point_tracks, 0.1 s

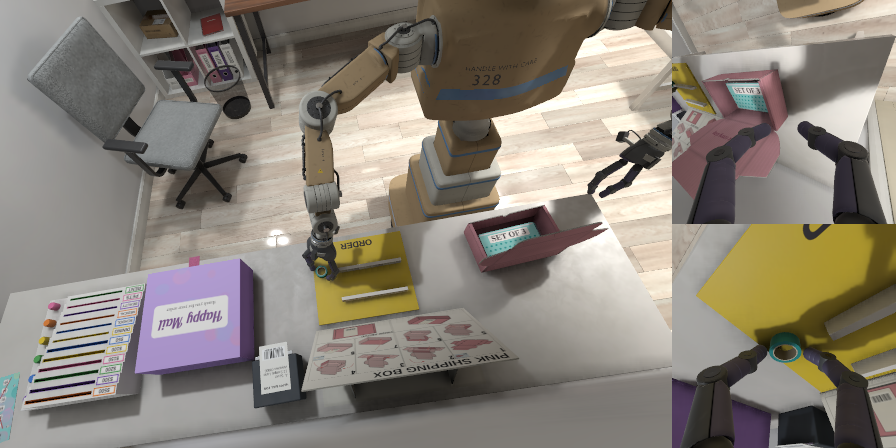R -47 145 994, -6 69 72, 84 43 -34, 42, tips 0 -28 146, 0 31 147. L 698 -87 867, -35 67 65, 93 15 35, 31, tips 0 24 146, 0 -23 146. Base. Camera 1767, -12 -44 -89
0: (320.5, 245.7, 0.907)
1: (311.1, 265.9, 1.004)
2: (327.9, 275.7, 0.983)
3: (0.000, -0.028, 0.146)
4: (0.000, 0.031, 0.147)
10: (641.8, 153.6, 0.789)
11: (604.1, 191.8, 0.876)
12: (591.8, 188.3, 0.858)
13: (0.000, 0.024, 0.146)
14: (0.000, -0.023, 0.146)
base: (0.000, 0.000, 0.000)

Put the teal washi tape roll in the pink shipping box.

0: (320.7, 245.8, 0.909)
1: (313.3, 267.1, 1.004)
2: (325.5, 274.2, 0.989)
3: (0.000, -0.024, 0.145)
4: (0.000, 0.025, 0.145)
10: (641.6, 153.4, 0.789)
11: (604.0, 191.8, 0.876)
12: (591.7, 188.2, 0.858)
13: (0.000, 0.024, 0.147)
